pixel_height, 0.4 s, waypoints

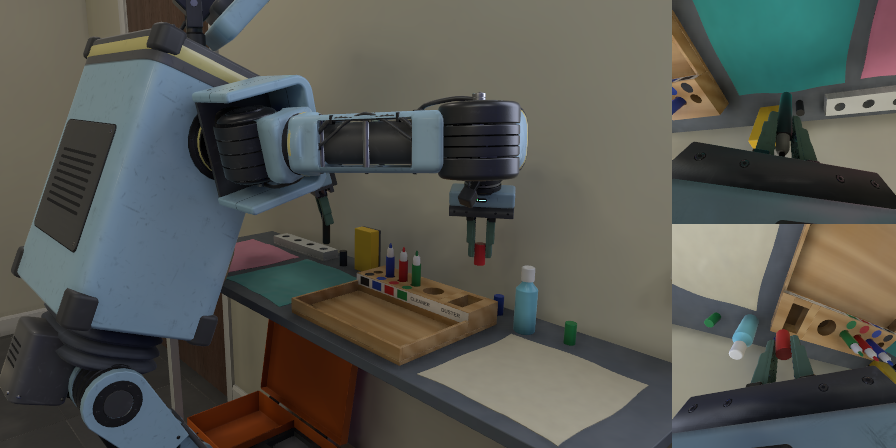R 266 291 1029, 6 98 16, -96 1 29, 19. L -23 313 1392, 25 97 8, -28 0 96, 18. Base. Camera 452, 0 23 97, 100 0 0

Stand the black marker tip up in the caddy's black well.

R479249160500500500490 L368234130501542500494
